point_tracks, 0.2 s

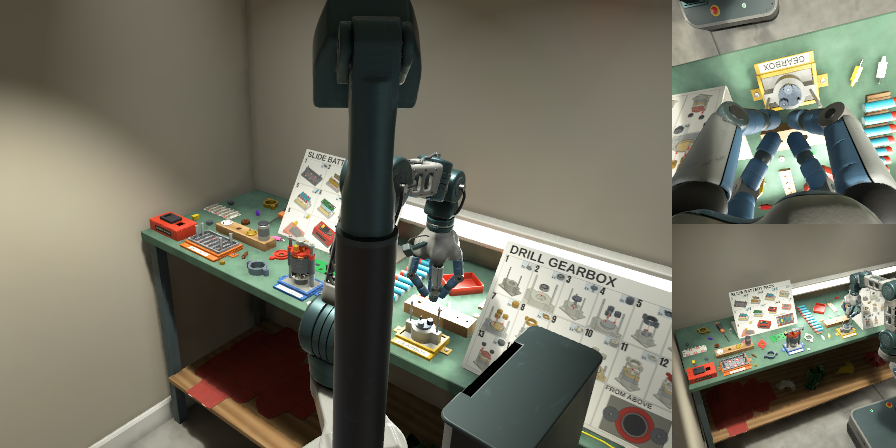R 223 153 1247, -1 91 41, 11 -41 91, 18, tips 0 -18 157, 18 0 157, 0 19 158, -19 0 158. Base. Camera 791, 1 -91 -41
0: (437.0, 242.7, 1.197)
1: (432.8, 293.9, 1.229)
2: (431.9, 285.3, 1.264)
3: (0.000, -0.018, 0.157)
4: (0.018, 0.000, 0.157)
5: (0.000, 0.019, 0.158)
6: (-0.019, 0.000, 0.158)
base: (0.000, 0.000, 0.000)

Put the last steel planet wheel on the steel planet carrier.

0: (437.5, 239.9, 1.195)
1: (433.1, 291.3, 1.226)
2: (432.2, 282.7, 1.261)
3: (0.000, -0.019, 0.157)
6: (-0.018, 0.000, 0.158)
